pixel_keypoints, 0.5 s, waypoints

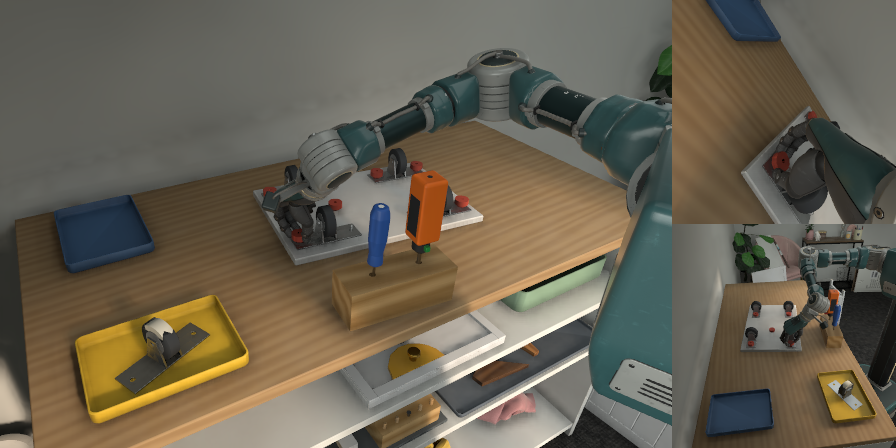R -68 18 937, 13 76 64, -67 -40 62, 21, tips 14 30 123, 24 66 125, 5 67 124, -10 40 60, -21 40 54. Base. Camera 557, 3 -84 -54

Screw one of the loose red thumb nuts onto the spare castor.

R445427518460520498462504503t499499500i501501500m500501500r500500499l500500500 B500500500
